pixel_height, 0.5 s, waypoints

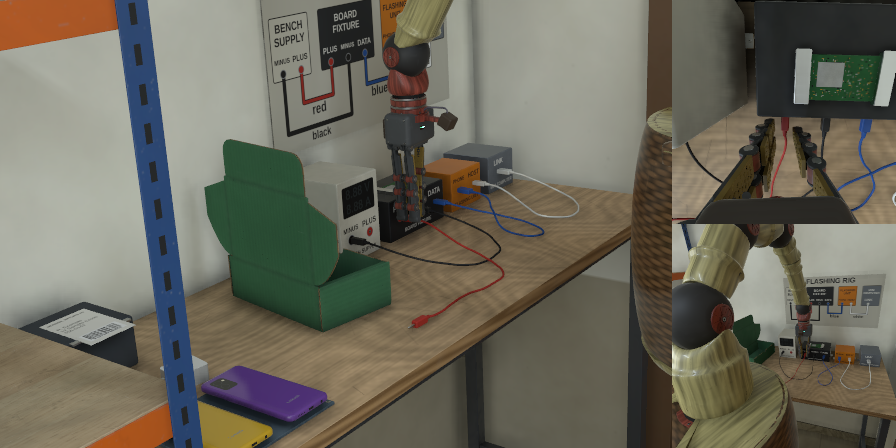R 101 552 1778, 0 100 -1, 58 1 82, 24. Camera 617, -2 31 95, 100 7 0

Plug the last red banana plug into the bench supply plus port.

R422225079501432500500
